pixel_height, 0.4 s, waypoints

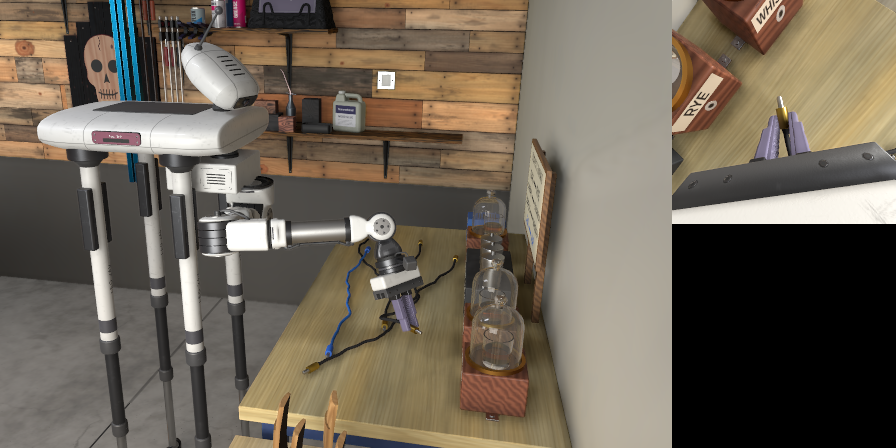R 166 654 1242, 29 89 -34, -78 1 -63, 14. Base. Camera 728, 0 32 95, 100 -1 0

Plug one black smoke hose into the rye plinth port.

R424319064499441500486 B500500500
